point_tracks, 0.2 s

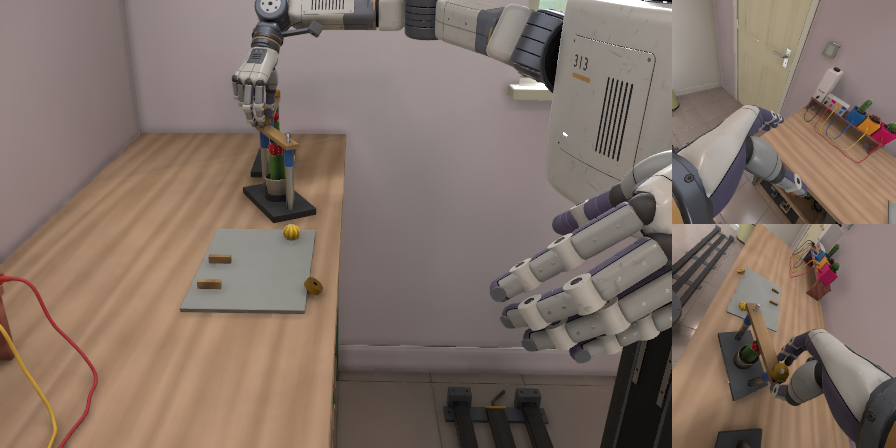R -150 -220 1304, 0 91 42, -33 39 -86, 35, tips 15 22 125, 24 72 126, 6 72 125, -9 40 66, -21 40 59. L 134 20 406, -66 38 65, 54 -36 76, 96, tips 15 12 123, 21 -106 124, 4 -106 125, -13 -107 122, -28 -104 102. Base. Camera 513, 0 -91 -42
0: (259.3, 57.0, 1.254)
1: (268.0, 113.0, 1.327)
2: (256.4, 119.6, 1.280)
3: (0.015, 0.022, 0.125)
4: (0.024, 0.072, 0.126)
5: (0.006, 0.072, 0.125)
6: (-0.009, 0.040, 0.066)
7: (-0.021, 0.040, 0.059)
10: (745.4, 173.0, 0.328)
11: (567.7, 221.7, 0.450)
12: (514.5, 294.3, 0.362)
13: (0.015, 0.012, 0.123)
14: (0.021, -0.106, 0.124)
15: (0.004, -0.106, 0.125)
16: (-0.013, -0.107, 0.122)
17: (-0.028, -0.104, 0.102)
base: (0.000, 0.000, 0.000)

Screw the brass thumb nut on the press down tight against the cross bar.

0: (259.2, 57.1, 1.254)
1: (267.5, 113.4, 1.325)
2: (257.0, 119.3, 1.282)
3: (0.015, 0.026, 0.125)
4: (0.024, 0.068, 0.126)
5: (0.006, 0.069, 0.125)
10: (745.2, 173.2, 0.328)
11: (567.5, 221.8, 0.450)
12: (514.3, 294.4, 0.362)
